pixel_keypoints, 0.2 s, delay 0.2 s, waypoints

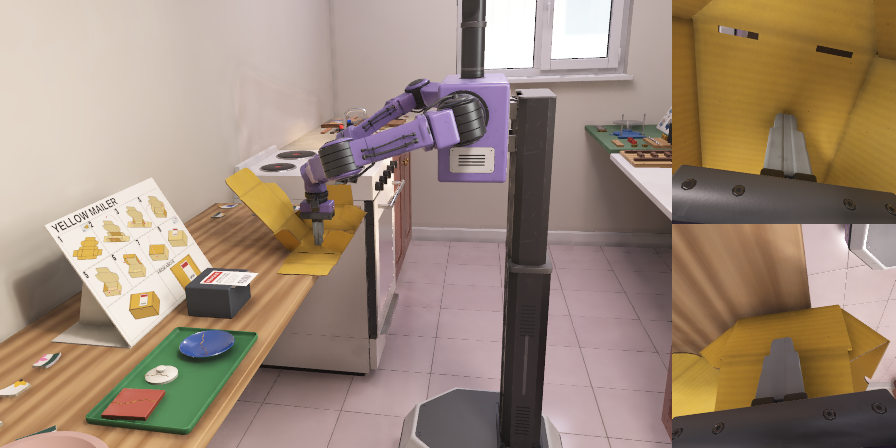R 1 -73 1931, -22 97 -10, 95 19 -24, 0. L -52 49 1801, 3 95 30, -98 -3 22, 0. Base. Camera 1439, -5 -95 -30

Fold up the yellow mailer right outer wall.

R507406507496457508502459508 L480471501480528501486528501 B500500500
